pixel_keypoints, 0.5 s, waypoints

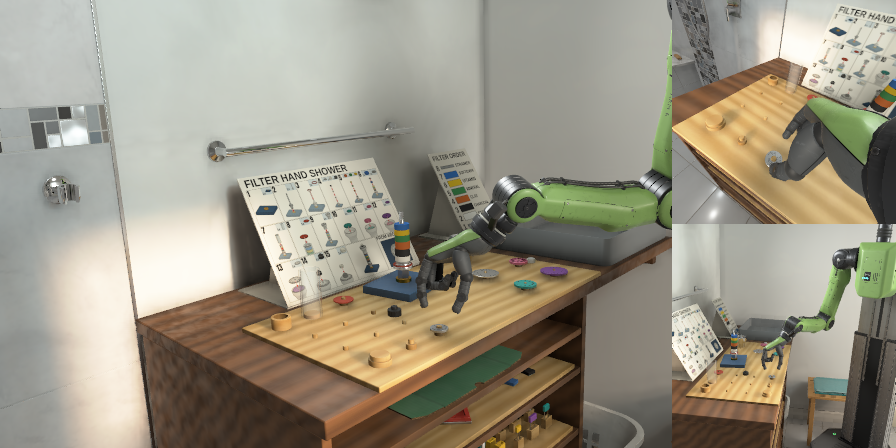R 183 138 1043, -16 98 -11, -82 -7 57, 28, tips 15 17 124, 15 77 125, 7 43 74, -10 40 66. Base. Camera 427, -6 -98 -21

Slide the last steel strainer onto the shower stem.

R612515501616619501590613501t500500500i500500500m500500500r500500500 B500500510
